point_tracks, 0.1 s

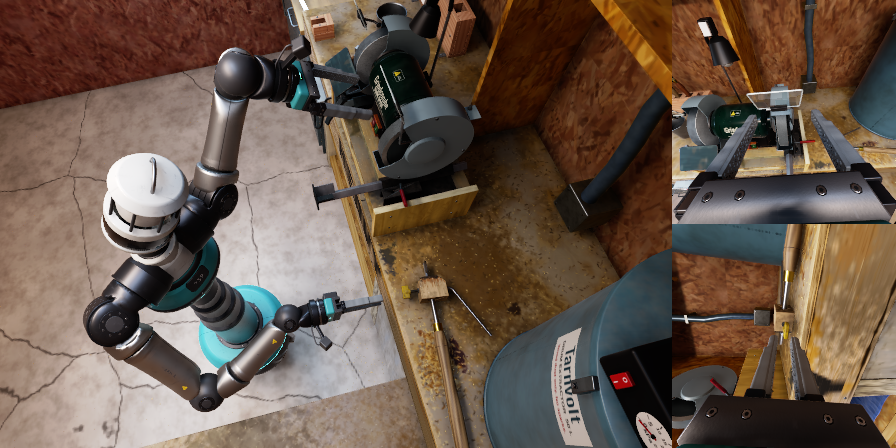R 104 196 1085, 97 -16 18, -9 46 88, 18. L 42 -239 795, 87 0 49, 24 87 -44, 80. Camera 1103, -4 -44 -90
0: (330.2, 308.9, 1.063)
1: (377.2, 297.4, 1.068)
2: (374.6, 301.9, 1.102)
10: (299.1, 84.6, 0.735)
11: (364.9, 115.3, 0.773)
12: (350.7, 76.1, 0.816)

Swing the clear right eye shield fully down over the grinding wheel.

0: (330.1, 309.0, 1.063)
1: (377.2, 297.5, 1.068)
2: (374.6, 302.0, 1.102)
10: (298.5, 76.6, 0.730)
11: (365.3, 107.0, 0.767)
12: (350.6, 68.0, 0.810)
